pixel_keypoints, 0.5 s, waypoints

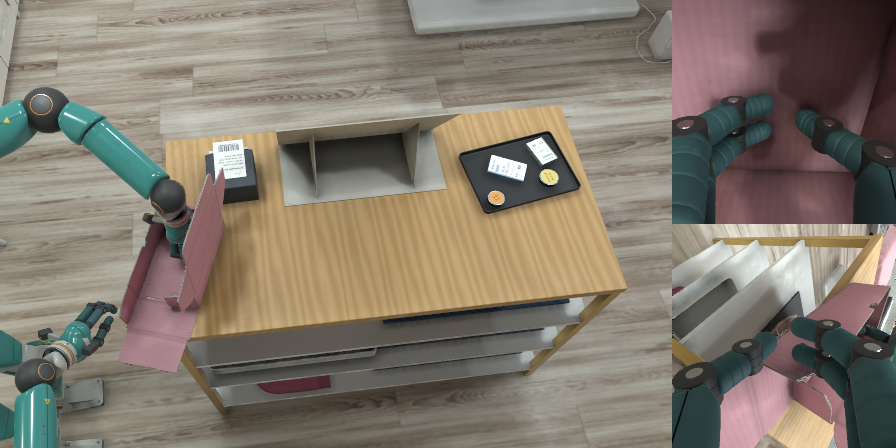R -512 206 1399, 26 -37 89, 12 -91 -41, 10, tips 0 -14 146, 12 13 147, -12 13 147. L -357 52 1516, -2 47 88, 20 -86 46, 17, tips 0 17 143, 12 -16 145, -12 -17 144. Base. Camera 2203, 1 -47 -88

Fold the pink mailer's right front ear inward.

R272679508299645510297624508t500500500i500500499m500500500 L344499508357522508351544506t500503502i500495502m500498501 B500500500
